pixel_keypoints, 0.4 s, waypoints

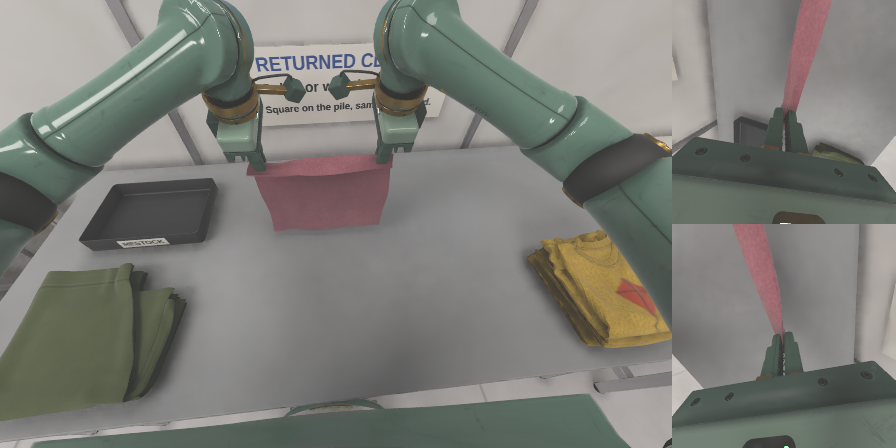R 86 -130 475, -1 40 92, -7 -92 39, 4. L -142 -115 466, -2 40 92, 6 92 -40, 6. Base. Head -4 52. Camera 585, 0 -62 -79

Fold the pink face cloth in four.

R566344431549428450548415446 L397357433420445446421422452 B500500500
